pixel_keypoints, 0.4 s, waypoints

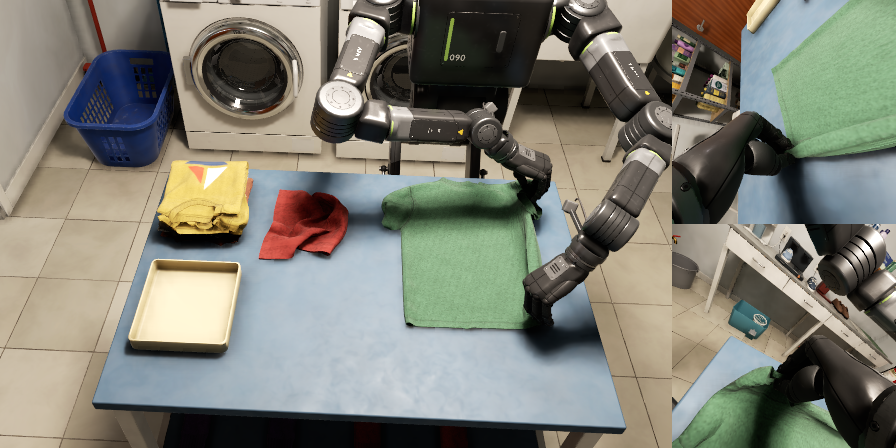R 441 -79 1407, 20 68 71, 97 -3 -24, 0, tips 15 38 125, 22 51 126, 3 49 126, -12 47 122, -28 49 109. L 398 167 1209, 13 77 63, 97 -23 8, 0, tips 17 -40 125, 24 -54 127, 6 -50 127, -13 -47 122, -27 -49 109. Base. Camera 1034, 2 -69 -73

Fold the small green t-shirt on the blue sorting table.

R672378493677438490686435488t506547470i496472485m503484491r500500500l500500500 L691554498701619494692624496t500474489i496517493m500510494r500500500l500500500 B499500500
